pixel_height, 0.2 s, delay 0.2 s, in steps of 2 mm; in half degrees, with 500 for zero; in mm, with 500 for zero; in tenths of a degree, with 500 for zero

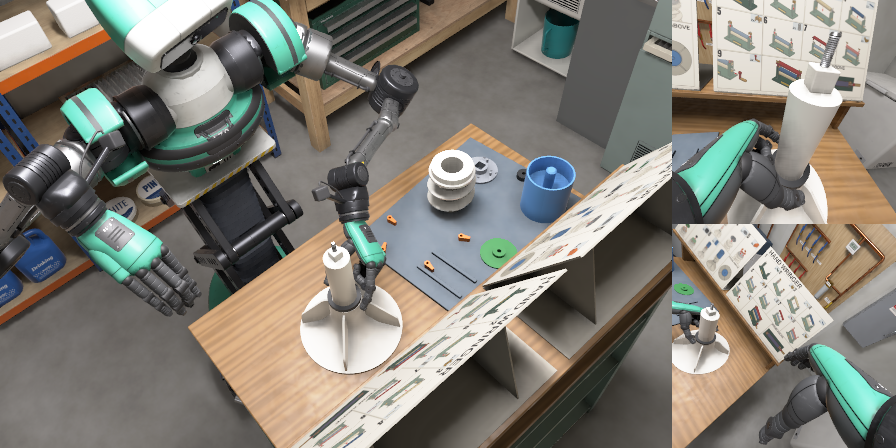R -342 689 455, 0 100 0, 86 0 -51, 96, tips 15 -12 123, 21 106 124, 4 106 125, -13 107 122, -28 104 102. L -98 970 582, -46 71 -53, -75 0 66, 51, tips 15 -2 125, 15 -92 126, 6 -43 68, -10 -42 60, -21 -40 55. Base. Camera 1964, -10 79 61, 99 12 0

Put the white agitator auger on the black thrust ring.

R161278637 L362262514501503497501t500501500i500499500m500499505r500501505l500500503 B500500500
